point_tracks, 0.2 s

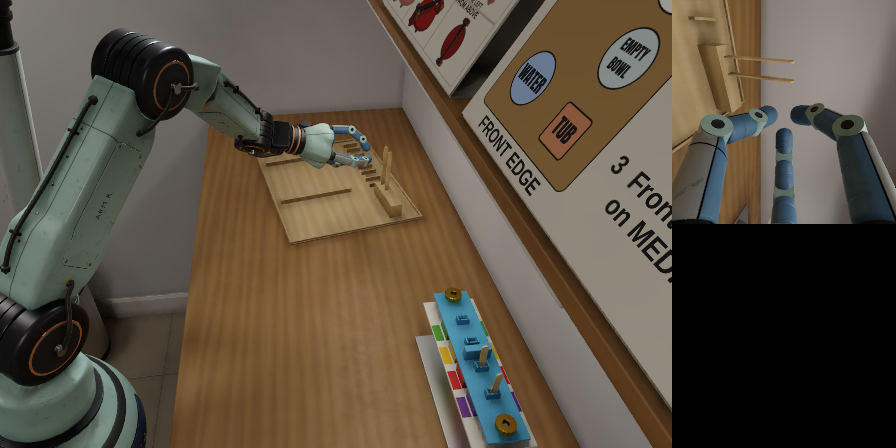R 59 -152 1159, 89 13 44, 45 -40 -80, 17, tips 0 -16 146, 14 8 146, -14 9 147. Base. Camera 756, 0 -79 -62
0: (312.4, 143.4, 1.105)
1: (357.7, 158.0, 1.173)
2: (365.9, 149.7, 1.144)
3: (0.000, -0.016, 0.146)
4: (0.014, 0.008, 0.146)
5: (-0.014, 0.009, 0.147)
base: (0.000, 0.000, 0.000)

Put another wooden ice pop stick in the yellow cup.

0: (317.6, 140.7, 1.127)
1: (361.5, 154.9, 1.196)
2: (369.8, 146.4, 1.167)
3: (0.000, -0.015, 0.146)
4: (0.014, 0.008, 0.147)
5: (-0.014, 0.008, 0.147)
